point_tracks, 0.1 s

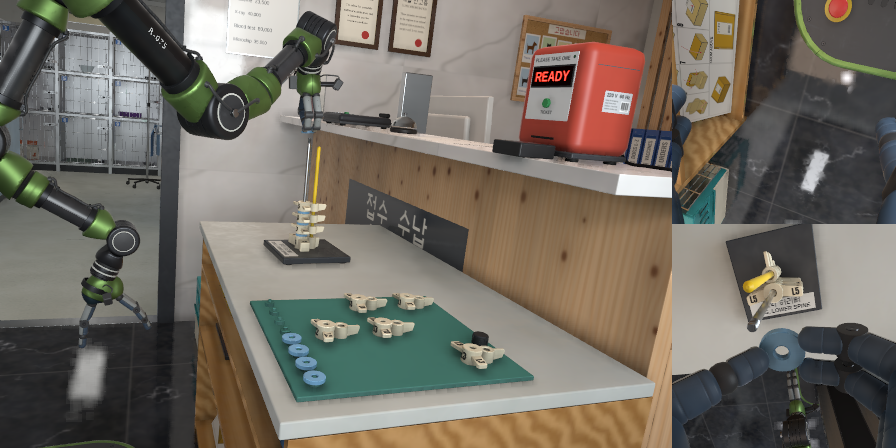R -69 -226 1311, -1 97 26, 29 25 -92, 18, tips 0 -18 129, 12 17 131, -12 17 131. L -534 260 1293, 13 94 31, -89 24 -38, 126, tips 0 75 145, 12 -74 147, -12 -74 147. Base. Camera 1118, 9 -97 -21
0: (307.0, 80.1, 1.280)
1: (305.1, 130.0, 1.329)
2: (308.9, 131.5, 1.294)
3: (0.000, -0.018, 0.129)
4: (0.012, 0.017, 0.131)
5: (-0.012, 0.017, 0.131)
10: (101.1, 285.7, 1.256)
11: (81.7, 340.6, 1.265)
12: (145.2, 321.3, 1.321)
13: (0.000, 0.075, 0.145)
14: (0.012, -0.074, 0.147)
15: (-0.012, -0.074, 0.147)
base: (0.000, 0.000, 0.000)

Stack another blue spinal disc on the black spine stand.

0: (307.1, 80.2, 1.301)
1: (306.1, 129.6, 1.344)
2: (308.7, 130.5, 1.323)
3: (0.000, -0.015, 0.128)
4: (0.012, 0.015, 0.130)
5: (-0.012, 0.014, 0.130)
10: (101.1, 285.7, 1.256)
11: (81.7, 340.6, 1.265)
12: (145.2, 321.2, 1.320)
